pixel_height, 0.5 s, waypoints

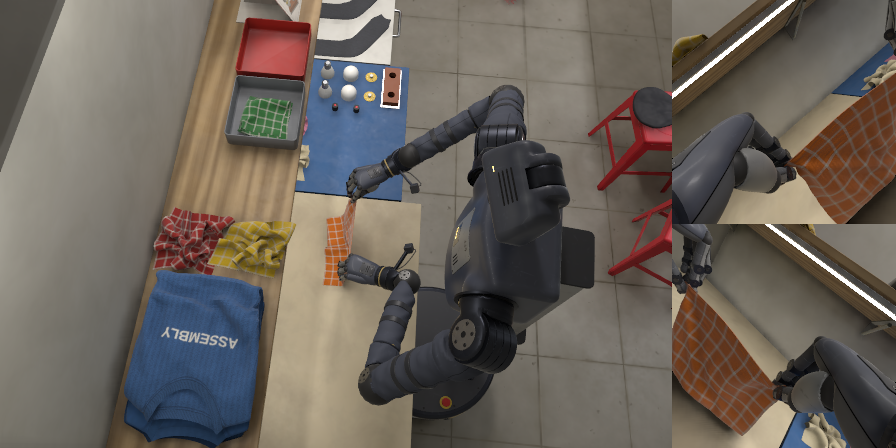R 81 1598 774, -42 89 -19, -83 -46 -31, 0, tips 14 42 125, 21 52 126, 4 48 126, -12 47 121, -28 49 110. L 53 1598 546, -42 89 20, 82 46 -33, 0, tips 13 -37 126, 19 -49 125, 5 -47 124, -13 -47 122, -27 -49 109. Base. Camera 1784, 1 92 39, 100 -1 0

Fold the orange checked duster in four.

R368206132501502505500t503524490i498485494m501493496r500500500l500501500 L360274132499499506500t504473489i500514494m500504498r500499500l500500500 B500500500
